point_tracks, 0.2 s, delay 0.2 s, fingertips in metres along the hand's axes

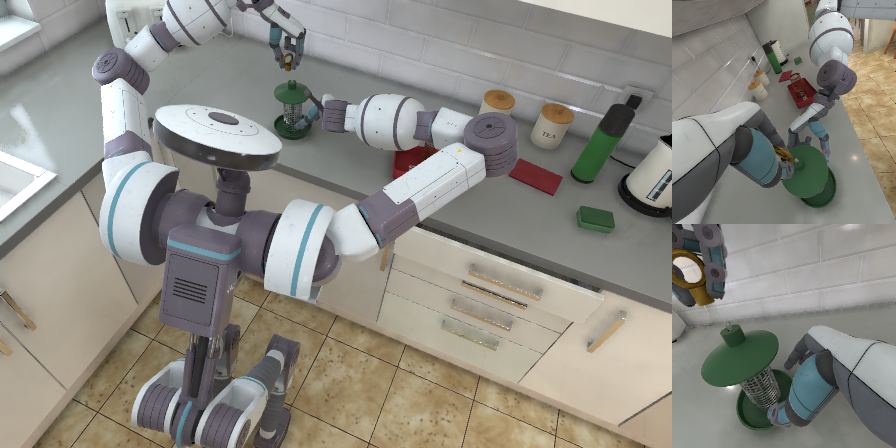R -95 -348 1563, -64 20 74, 48 -65 59, 45, tips 21 13 153, 21 103 155, 8 54 92. L -146 -491 1455, -7 72 69, -100 -8 -1, 2, tips 22 -43 153, 24 -75 155, 9 -56 78. Camera 1958, 6 -64 -76
0: (329.1, 102.5, 1.474)
1: (300.9, 122.0, 1.544)
2: (311.2, 111.6, 1.583)
3 thumb: (0.021, 0.013, 0.153)
4 index: (0.021, 0.103, 0.155)
5 middle: (0.008, 0.054, 0.092)
10: (287.0, 21.9, 1.373)
11: (283.5, 61.5, 1.455)
12: (290.8, 62.1, 1.455)
13 thumb: (0.022, -0.043, 0.153)
14 index: (0.024, -0.075, 0.155)
15 middle: (0.009, -0.056, 0.078)

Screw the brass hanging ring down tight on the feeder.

0: (328.7, 102.3, 1.474)
1: (300.5, 121.8, 1.544)
2: (310.8, 111.4, 1.582)
3 thumb: (0.021, 0.012, 0.153)
10: (291.4, 29.2, 1.383)
11: (288.2, 68.2, 1.465)
12: (294.7, 68.7, 1.465)
13 thumb: (0.025, -0.059, 0.148)
14 index: (0.027, -0.057, 0.149)
